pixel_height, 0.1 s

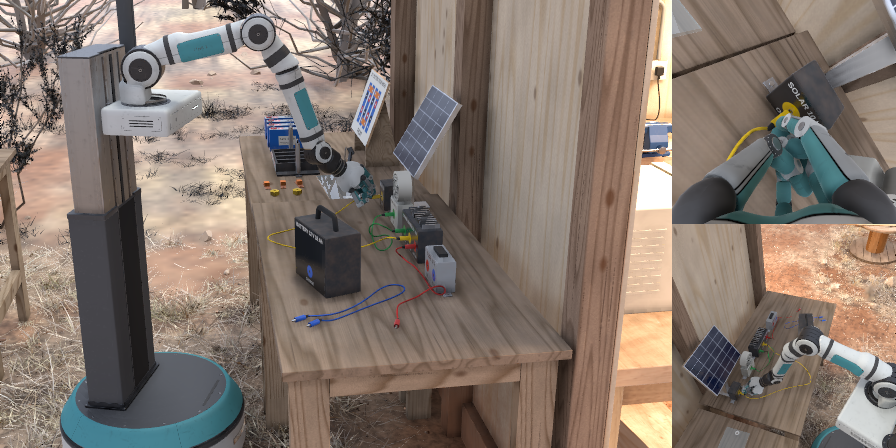R 111 841 2678, 68 63 36, 33 18 -93, 30, tips 0 32 91, 2 -5 145, -10 0 141, -16 22 108, 18 6 106. Base. Camera 897, 0 33 94, 100 1 0

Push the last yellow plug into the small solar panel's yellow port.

R371192054500500500497t500496510i496503498m501497499r500500500l505502485 B500500500
